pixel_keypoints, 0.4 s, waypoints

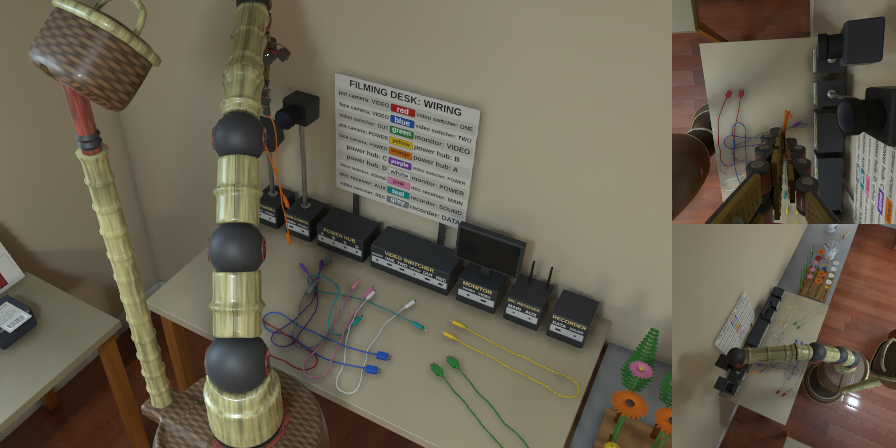R -189 -309 1762, 2 78 62, 53 -54 66, 2. Base. Camera 2271, -1 -78 -63

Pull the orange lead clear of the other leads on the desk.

R424260499426325501429322498 B500500500
